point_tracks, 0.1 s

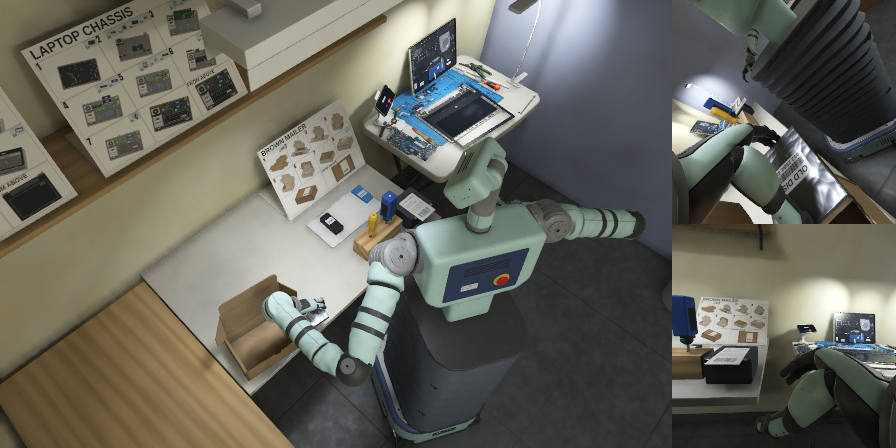R 519 -44 1890, -74 47 48, -34 -87 35, 54, tips 13 6 105, 18 73 105, 4 73 105. L -86 290 1636, -3 53 84, -81 48 -34, 81, tips 12 22 98, 18 -97 99, 4 -96 103. Base. Camera 1597, 1 -59 -81
0: (507.4, 194.3, 1.833)
1: (482.2, 219.7, 1.877)
2: (473.4, 202.1, 1.903)
3: (0.013, 0.006, 0.105)
4: (0.018, 0.073, 0.105)
5: (0.004, 0.073, 0.105)
10: (307.4, 299.6, 1.535)
11: (294.5, 323.9, 1.619)
12: (320.9, 306.6, 1.653)
13: (0.012, 0.022, 0.098)
14: (0.018, -0.097, 0.099)
15: (0.004, -0.096, 0.103)
base: (0.000, 0.000, 0.000)

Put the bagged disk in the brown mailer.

0: (507.4, 194.3, 1.833)
1: (482.3, 219.8, 1.877)
2: (473.4, 202.0, 1.903)
5: (0.003, 0.072, 0.105)
10: (294.4, 307.2, 1.523)
11: (281.8, 331.6, 1.606)
12: (308.6, 314.0, 1.641)
13: (0.011, 0.012, 0.101)
14: (0.018, -0.087, 0.103)
15: (0.004, -0.084, 0.106)
